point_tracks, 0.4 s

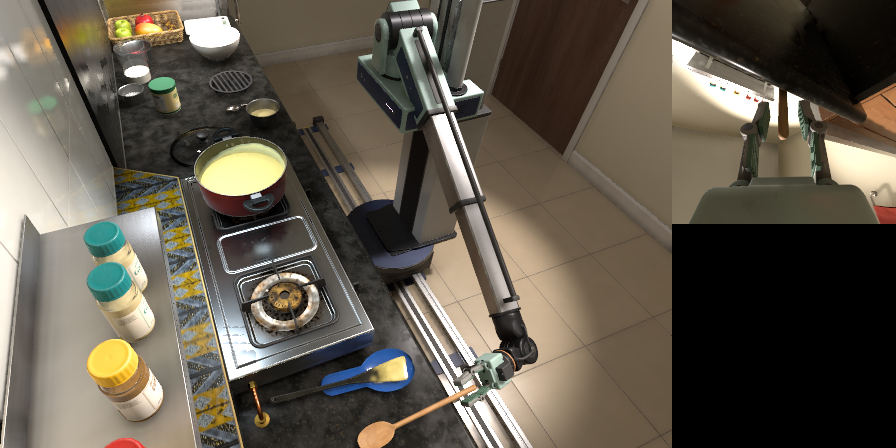R 292 379 1013, -77 23 -59, 32 94 -5, 36. Base. Camera 996, 1 -68 -73
0: (493.8, 368.0, 1.084)
1: (459.8, 378.5, 1.014)
2: (468.2, 402.4, 1.011)
base: (0.000, 0.000, 0.000)

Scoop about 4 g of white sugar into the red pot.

0: (503.5, 356.8, 1.091)
1: (473.8, 371.4, 1.014)
2: (478.0, 394.8, 1.029)
